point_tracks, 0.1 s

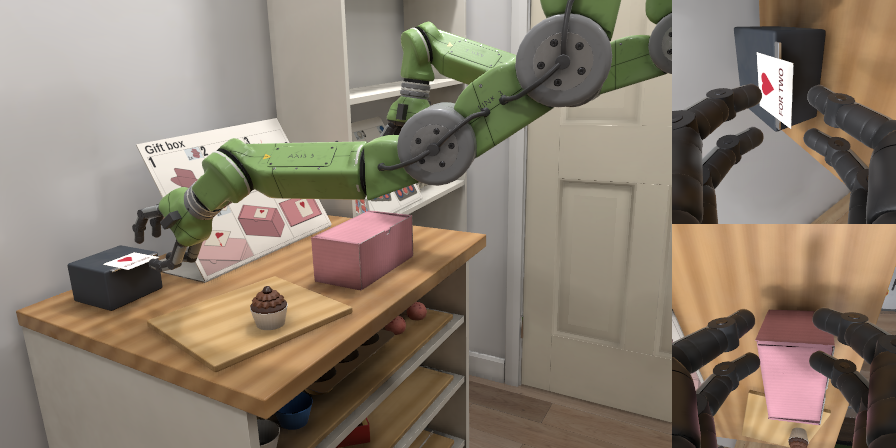R 141 -117 1264, -13 96 24, 82 24 -52, 40, tips 19 -28 147, 18 29 147, -18 28 147, -18 -28 146. L -311 39 1036, -64 47 61, 53 84 -9, 32, tips 19 24 147, 18 -24 146, -18 -24 147, -18 24 147. Base. Camera 414, -6 -96 -28
0: (410.8, 110.6, 1.235)
1: (389.2, 165.1, 1.279)
2: (414.4, 170.6, 1.248)
3: (0.019, -0.028, 0.147)
4: (0.018, 0.029, 0.147)
5: (-0.018, 0.028, 0.147)
6: (-0.018, -0.028, 0.146)
10: (189.6, 212.4, 0.963)
11: (163.0, 258.3, 1.033)
12: (148.0, 232.9, 1.038)
13: (0.019, 0.024, 0.147)
14: (0.018, -0.024, 0.146)
15: (-0.018, -0.024, 0.147)
16: (-0.018, 0.024, 0.147)
base: (0.000, 0.000, 0.000)

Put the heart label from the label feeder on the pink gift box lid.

0: (411.1, 110.6, 1.235)
1: (389.7, 165.1, 1.280)
2: (414.8, 170.5, 1.249)
10: (189.7, 212.3, 0.963)
11: (163.1, 258.3, 1.033)
12: (148.1, 232.8, 1.038)
14: (0.018, -0.023, 0.147)
16: (-0.018, 0.025, 0.147)
